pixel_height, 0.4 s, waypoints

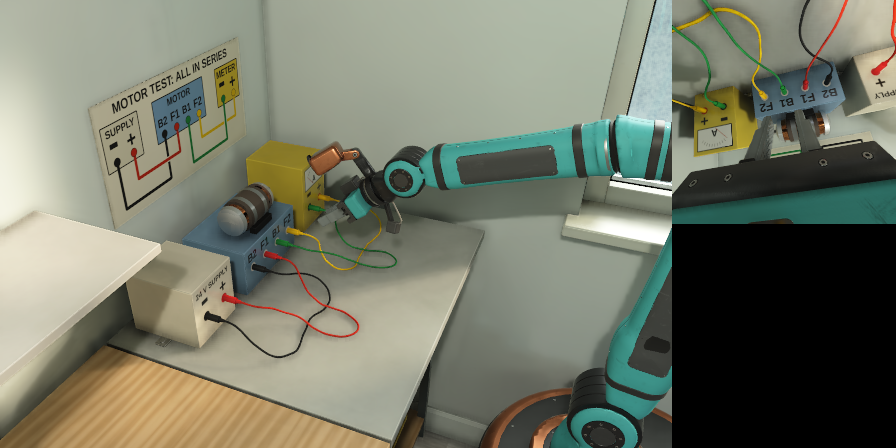R -19 697 1167, -71 63 31, -40 0 -92, 30. Camera 854, 0 52 85, 100 0 0

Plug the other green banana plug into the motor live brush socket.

done
